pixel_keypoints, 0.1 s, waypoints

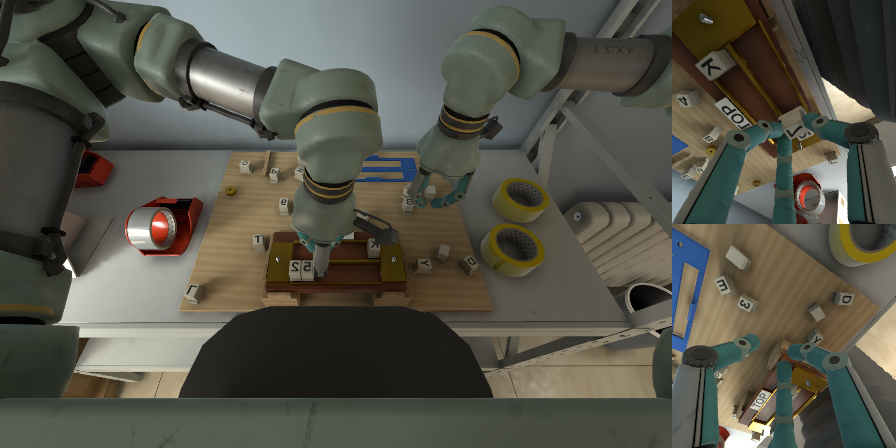R 170 -47 497, 0 58 81, 0 81 -58, 29, tips 0 -39 146, 12 7 146, -12 7 146. L -26 42 446, -11 58 81, 0 81 -58, 18, tips 0 33 146, 8 -5 146, -9 -4 146. Base. Head 0 54. Camera 1416, 0 -58 -81

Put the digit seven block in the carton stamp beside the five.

R613381499587444502594478495t500500500i501500500m500500500 L487465502482544511483526492t500492497i497505498m503505498 B500500500 E503499
